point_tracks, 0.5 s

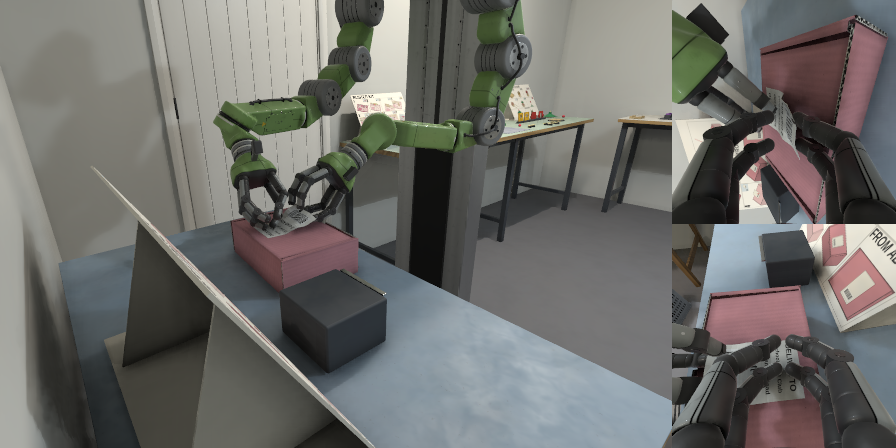R -136 -10 773, 36 87 -32, -87 19 -46, 4, tips 18 -10 147, 18 10 146, -18 9 146, -18 -10 147. L -71 -35 818, -67 71 -22, 49 64 59, 19, tips 17 16 148, 18 -19 146, -18 -19 145, -18 21 149. Base. Camera 1169, -2 -93 -36
0: (251.1, 169.1, 0.811)
1: (273.8, 217.0, 0.778)
2: (262.6, 219.1, 0.767)
3: (0.018, -0.010, 0.147)
4: (0.018, 0.010, 0.146)
5: (-0.018, 0.009, 0.146)
6: (-0.018, -0.010, 0.147)
10: (339.2, 169.0, 0.844)
11: (306.7, 212.8, 0.829)
12: (297.0, 200.8, 0.807)
13: (0.017, 0.016, 0.148)
14: (0.018, -0.019, 0.146)
15: (-0.018, -0.019, 0.145)
16: (-0.018, 0.021, 0.149)
base: (0.000, 0.000, 0.000)

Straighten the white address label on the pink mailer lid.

0: (251.6, 172.5, 0.815)
1: (274.4, 220.3, 0.782)
2: (263.2, 222.6, 0.771)
3: (0.018, -0.010, 0.146)
5: (-0.018, 0.017, 0.149)
6: (-0.018, -0.008, 0.147)
10: (348.9, 166.3, 0.857)
11: (318.0, 210.5, 0.845)
12: (307.2, 196.7, 0.818)
13: (0.021, 0.022, 0.145)
15: (-0.018, -0.019, 0.146)
16: (-0.018, 0.021, 0.147)
